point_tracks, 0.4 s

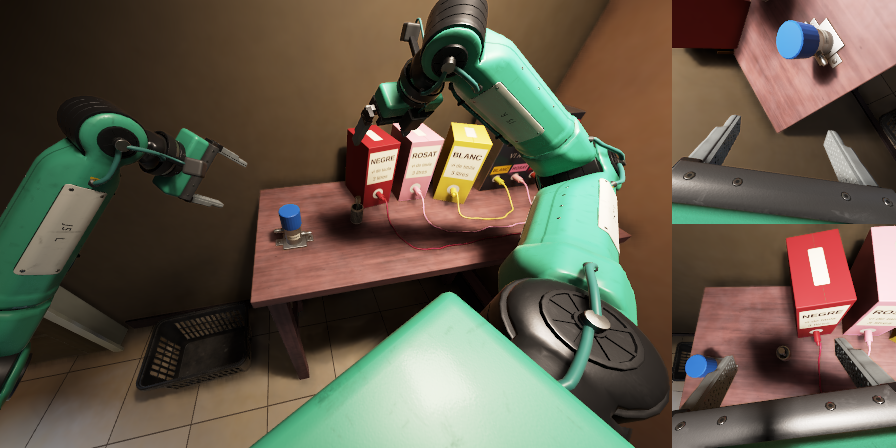R 99 -193 481, -23 20 95, 92 -27 28, 110. L -236 -90 490, 33 15 93, -52 85 4, 94. Head -34 43. Camera 472, 0 -73 -68
0: (412.6, 90.6, 0.367)
1: (354.1, 137.9, 0.463)
2: (406.5, 128.6, 0.499)
10: (172.0, 158.8, 0.378)
11: (214.2, 204.0, 0.492)
12: (240.2, 159.1, 0.487)
head: (-0.593, 0.751)

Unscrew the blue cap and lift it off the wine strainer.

0: (412.6, 90.5, 0.367)
1: (354.1, 137.8, 0.463)
2: (406.5, 128.5, 0.499)
10: (229.0, 146.9, 0.420)
11: (237.1, 192.7, 0.526)
12: (281.2, 180.2, 0.521)
